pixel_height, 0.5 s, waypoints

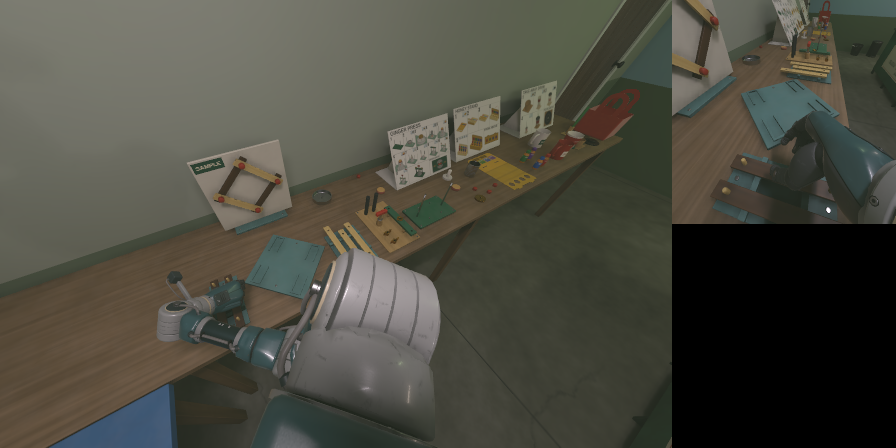R -347 707 339, -26 83 50, 88 0 47, 21, tips 15 22 124, 15 72 126, 6 43 74, -10 40 67, -21 39 60. Base. Head -74 48. Camera 782, 0 75 66, 100 0 0

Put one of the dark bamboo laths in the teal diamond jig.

R233298029500497499501t500500500i500500500m500500500r500500500l500500500 B500500500
